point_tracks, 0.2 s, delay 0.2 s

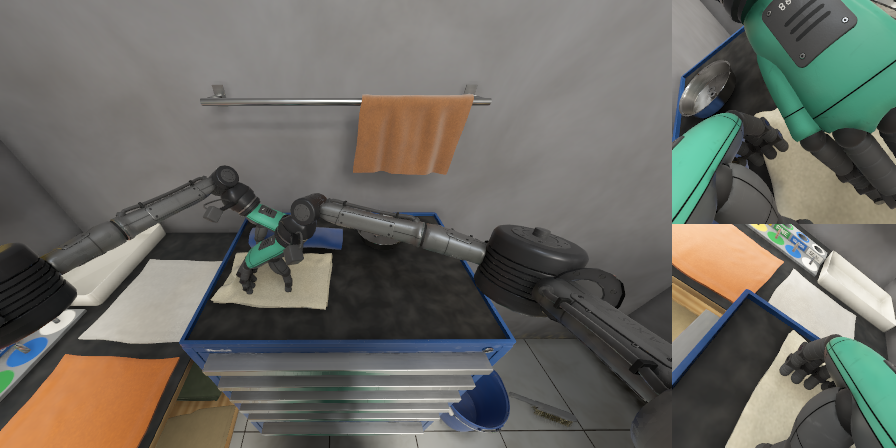R -152 143 506, 0 84 54, -100 0 0, 70, tips 14 5 125, 21 89 126, 4 89 125, -12 90 122, -27 90 109. L -149 77 591, 0 84 55, -100 0 1, 70, tips 15 -4 125, 21 -89 125, 4 -90 125, -13 -90 122, -28 -91 109. Base. Head 0 36. Camera 580, 0 -79 -61
0: (258.3, 244.4, 0.442)
1: (287.7, 286.3, 0.507)
2: (248.1, 286.3, 0.506)
3: (0.014, 0.005, 0.125)
4: (0.021, 0.089, 0.126)
5: (0.004, 0.089, 0.125)
6: (-0.012, 0.090, 0.122)
7: (-0.027, 0.090, 0.109)
10: (271.4, 212.9, 0.526)
11: (261.4, 252.0, 0.592)
12: (295.4, 252.2, 0.591)
13: (0.015, -0.004, 0.125)
14: (0.021, -0.089, 0.125)
15: (0.004, -0.090, 0.125)
16: (-0.013, -0.090, 0.122)
17: (-0.028, -0.091, 0.109)
base: (0.000, 0.000, 0.000)
head: (-0.001, 0.629)

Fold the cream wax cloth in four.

0: (259.4, 250.2, 0.454)
1: (288.5, 290.4, 0.519)
2: (249.8, 290.6, 0.519)
3: (0.015, 0.005, 0.125)
7: (-0.027, 0.092, 0.109)
10: (273.0, 218.9, 0.536)
11: (263.0, 256.7, 0.602)
12: (296.4, 256.9, 0.601)
14: (0.021, -0.090, 0.125)
17: (-0.028, -0.092, 0.109)
head: (-0.003, 0.629)
